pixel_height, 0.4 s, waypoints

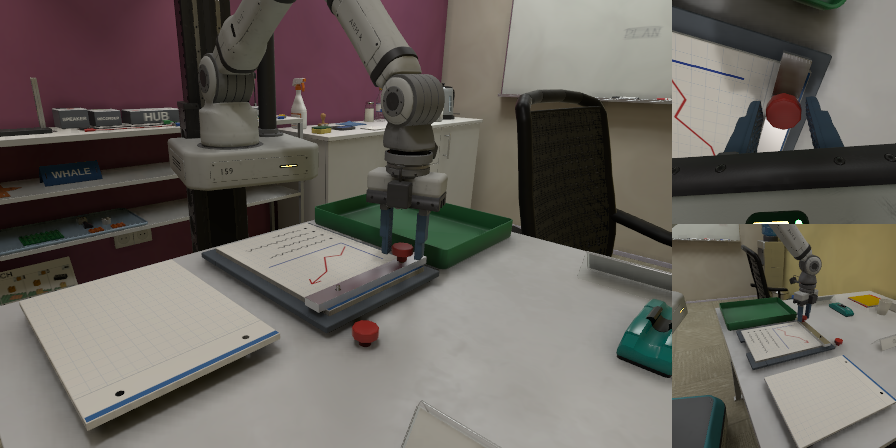R 108 256 640, 0 100 0, 90 0 -43, 42. Base. Camera 318, 0 32 95, 100 -1 0

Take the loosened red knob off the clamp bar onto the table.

R402247061500602500500 B500500500
